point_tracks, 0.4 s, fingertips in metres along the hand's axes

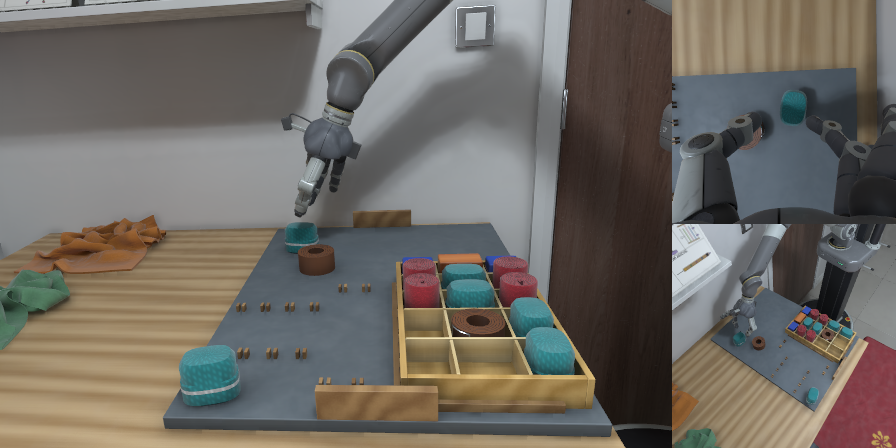R -60 -49 1069, -34 88 34, 19 -29 94, 61, tips 0 -43 175, 30 124 157, 0 41 178, -30 125 157. Camera 423, -6 -95 -31
0: (325.2, 146.4, 1.027)
1: (301.3, 204.6, 1.031)
2: (310.6, 194.9, 1.106)
3 thumb: (0.000, -0.043, 0.175)
4 index: (0.030, 0.124, 0.157)
5 middle: (0.000, 0.041, 0.178)
6 ring: (-0.030, 0.125, 0.157)

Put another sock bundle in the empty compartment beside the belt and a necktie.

0: (319.9, 159.5, 1.060)
1: (294.5, 215.0, 1.061)
2: (305.6, 206.5, 1.137)
